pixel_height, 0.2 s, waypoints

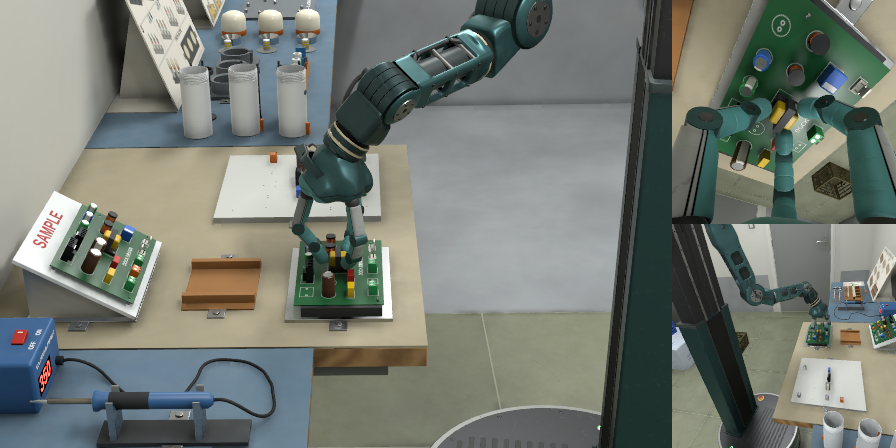R -12 713 1394, 1 100 -1, 100 -1 3, 28, tips 0 -22 152, 20 12 152, -19 11 152. Base. Camera 749, -1 43 90, 100 2 0

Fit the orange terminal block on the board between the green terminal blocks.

R338251037500500500503t500499500i502501500m499501500 B500500500
